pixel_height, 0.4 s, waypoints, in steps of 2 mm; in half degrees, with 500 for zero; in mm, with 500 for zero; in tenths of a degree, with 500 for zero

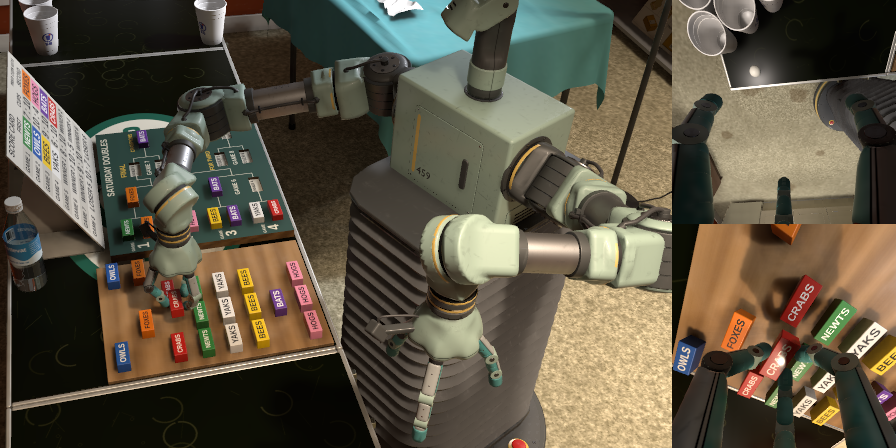R -243 1169 1200, -1 100 0, 96 1 27, 27, tips 0 -24 147, 17 11 145, -16 11 145. L 173 886 763, 0 100 0, -65 0 76, 142, tips 0 82 147, 71 -41 147, -71 -41 147. Base. Camera 1928, 3 63 78, 100 -5 0

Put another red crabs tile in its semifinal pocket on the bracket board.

R197256387500500500484t500508498i497497498m503496498 L435383522500500500500 B500500500
